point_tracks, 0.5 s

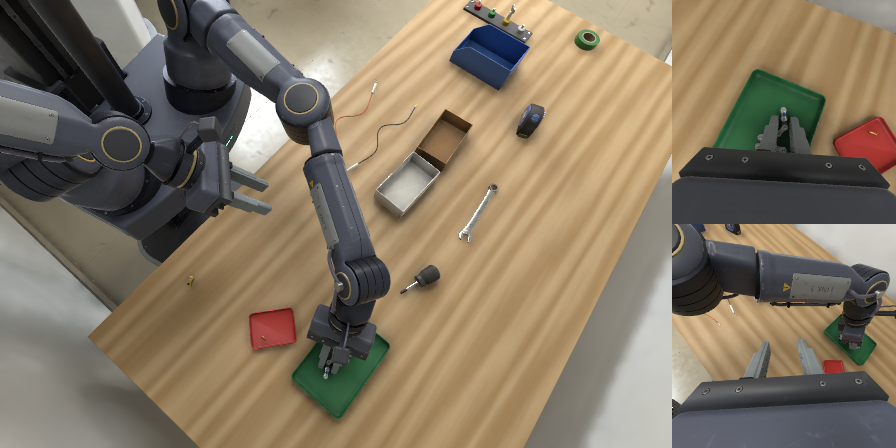R -126 -46 618, 68 27 68, 21 82 -53, 40. L -13 266 703, -24 79 56, -94 -34 8, 16. Camera 772, 5 -37 -93
0: (192.6, 169.1, 0.537)
1: (258.5, 181.9, 0.634)
2: (261.9, 209.6, 0.602)
10: (344.4, 321.8, 0.636)
11: (319.8, 358.7, 0.704)
12: (337.2, 365.7, 0.701)

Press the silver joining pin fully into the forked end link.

0: (192.7, 169.0, 0.537)
1: (258.5, 181.9, 0.634)
2: (261.9, 209.5, 0.602)
10: (346.7, 312.1, 0.611)
11: (315.4, 349.1, 0.681)
12: (344.6, 360.7, 0.676)
